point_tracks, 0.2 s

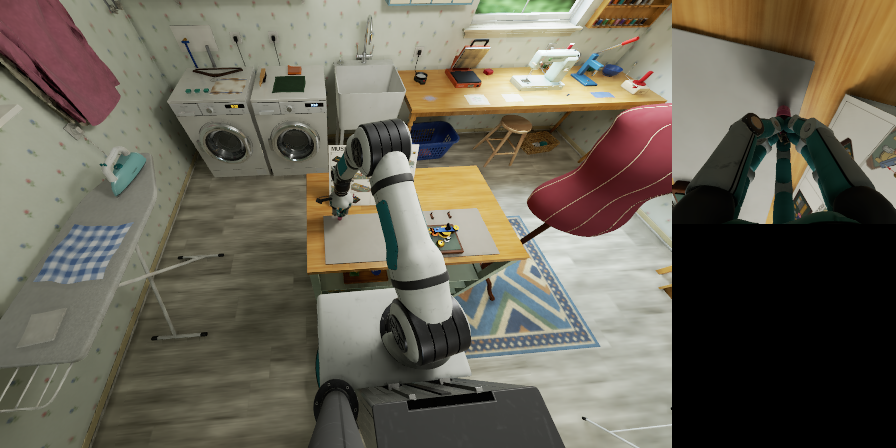R 21 -56 1064, -1 53 85, 62 -66 42, 5, tips 0 -12 147, 9 -3 148, 6 7 148, -6 8 148, -10 -4 149. Base. Camera 941, 1 -53 -84
0: (340.2, 195.0, 0.962)
1: (337.9, 212.9, 1.059)
2: (341.1, 209.5, 1.069)
3: (0.000, -0.012, 0.147)
4: (0.009, -0.003, 0.148)
5: (0.006, 0.007, 0.148)
6: (-0.006, 0.008, 0.148)
7: (-0.010, -0.004, 0.149)
base: (0.000, 0.000, 0.000)

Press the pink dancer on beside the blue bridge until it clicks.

0: (347.3, 191.1, 0.931)
1: (344.6, 209.5, 1.029)
2: (347.3, 206.8, 1.037)
3: (0.000, -0.002, 0.142)
4: (-0.007, 0.001, 0.138)
5: (-0.005, -0.007, 0.138)
6: (0.004, -0.007, 0.137)
7: (0.008, 0.002, 0.136)
